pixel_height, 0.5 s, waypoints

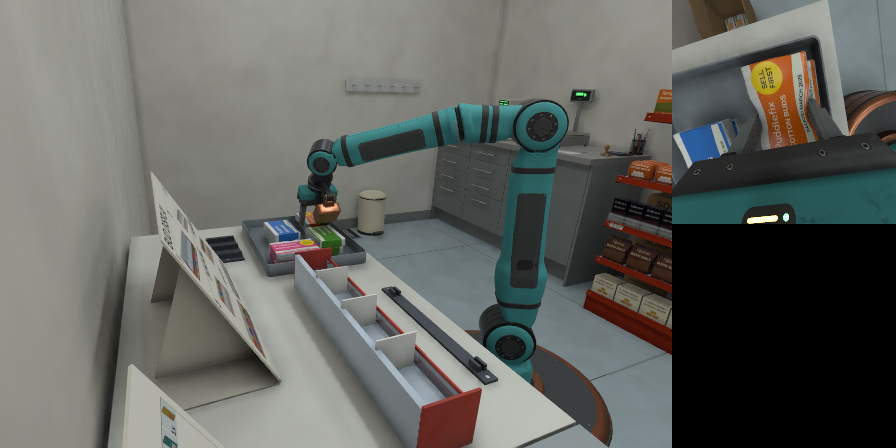R -59 409 1214, -13 94 32, 93 0 38, 62. Base. Camera 455, 1 33 94, 100 -3 0

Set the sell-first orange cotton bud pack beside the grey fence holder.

R312210073500500500499 B500500500
